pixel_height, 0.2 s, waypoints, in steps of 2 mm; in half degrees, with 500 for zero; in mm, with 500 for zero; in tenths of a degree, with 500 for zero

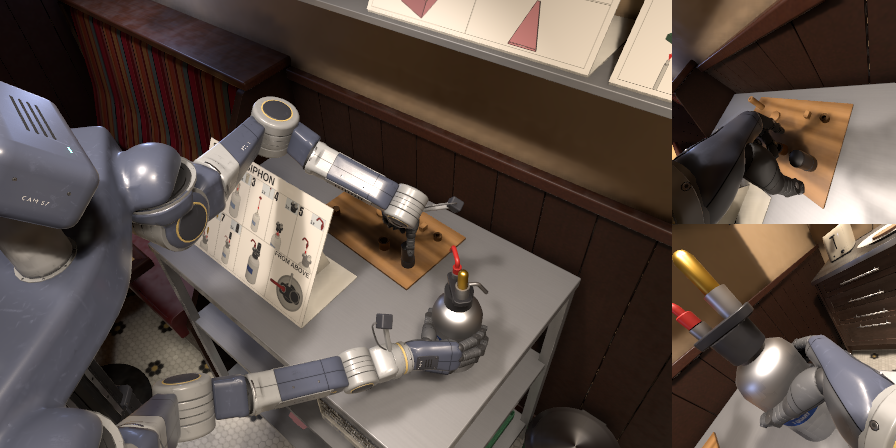R 140 929 609, 49 30 82, 86 -2 -51, 90, tips 16 -10 123, 22 95 125, 5 95 126, -12 95 123, -27 90 109. L 63 934 860, 0 100 0, 4 0 -100, 58, tips 15 0 125, 18 -96 127, 5 -50 101, -10 -40 66, -22 -39 59. Base. Camera 1902, -8 71 70, 99 11 0

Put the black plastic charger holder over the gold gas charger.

R456325483500500502485t495544502i499476500m500480498r500493500l500497501 L406235483500500500538t500512499i506490498m501444524r500500499l501500500 B500500500
